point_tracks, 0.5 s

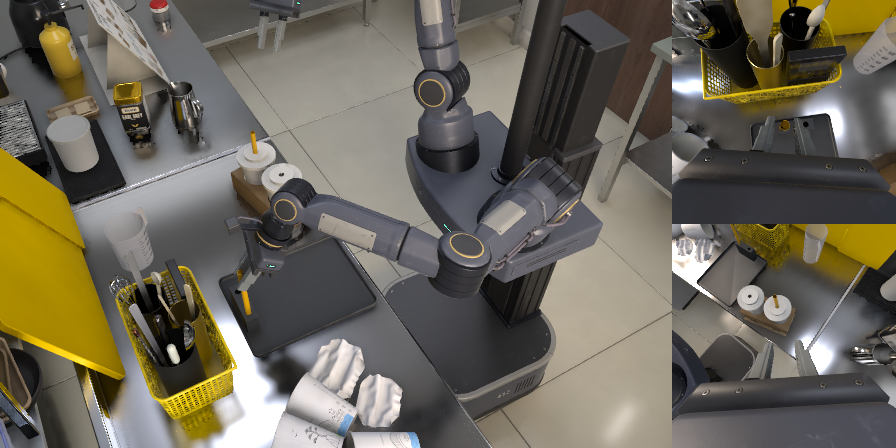R -159 -425 1539, -19 93 31, -93 -27 26, 30. L -187 108 1288, -50 67 56, -26 -72 64, 26. Base. Camera 2009, -2 -66 -75
0: (276.3, -8.4, 1.502)
1: (277.6, 46.4, 1.533)
2: (258.7, 42.1, 1.546)
10: (267.6, 237.8, 1.221)
11: (239.3, 268.4, 1.303)
12: (243.1, 286.4, 1.273)
base: (0.000, 0.000, 0.000)

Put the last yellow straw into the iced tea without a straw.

0: (276.4, -8.4, 1.502)
1: (277.7, 46.3, 1.533)
2: (258.8, 42.1, 1.545)
10: (267.6, 245.0, 1.236)
11: (239.7, 274.9, 1.317)
12: (243.5, 292.8, 1.288)
